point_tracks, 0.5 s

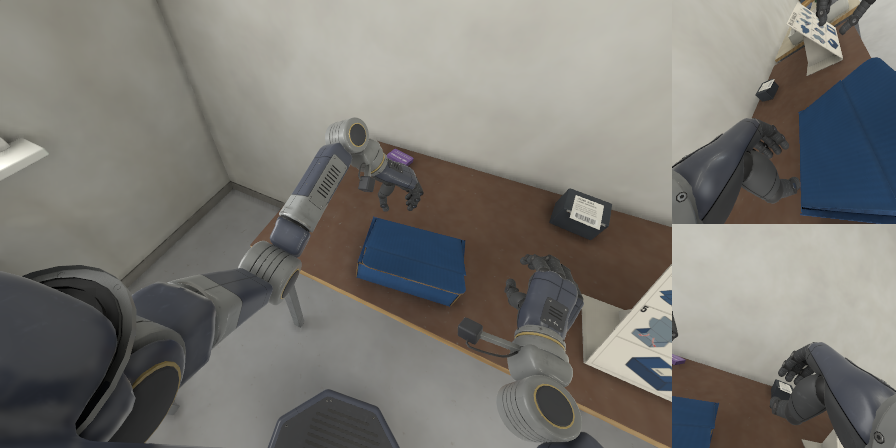R 343 93 510, 26 -17 95, 47 -84 -28, 32, tips 15 23 124, 21 70 125, 4 70 125, -12 71 122, -28 73 109. L 157 -46 691, 11 61 78, -99 10 6, 44, tips 15 -18 125, 21 -77 126, 4 -77 125, -13 -77 121, -28 -81 110. Base. Camera 1481, 0 -62 -79
0: (551.1, 301.7, 0.396)
1: (510.2, 283.6, 0.517)
2: (528.5, 261.7, 0.502)
3: (0.015, 0.023, 0.124)
4: (0.021, 0.070, 0.125)
5: (0.004, 0.070, 0.125)
6: (-0.012, 0.071, 0.122)
7: (-0.028, 0.073, 0.109)
10: (400.9, 168.3, 0.598)
11: (384.2, 206.2, 0.693)
12: (409.8, 203.6, 0.690)
13: (0.015, -0.018, 0.125)
14: (0.021, -0.077, 0.126)
15: (0.004, -0.077, 0.125)
16: (-0.013, -0.077, 0.121)
17: (-0.028, -0.081, 0.110)
base: (0.000, 0.000, 0.000)

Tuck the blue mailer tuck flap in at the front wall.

0: (467.7, 350.6, 0.409)
1: (456.4, 307.1, 0.523)
2: (469.4, 287.8, 0.496)
3: (0.016, 0.023, 0.124)
4: (0.021, 0.071, 0.125)
10: (354.5, 177.7, 0.594)
11: (342.6, 215.3, 0.695)
12: (382.2, 210.5, 0.676)
13: (0.015, 0.001, 0.125)
14: (0.021, -0.094, 0.125)
15: (0.004, -0.095, 0.125)
16: (-0.013, -0.094, 0.121)
17: (-0.027, -0.096, 0.107)
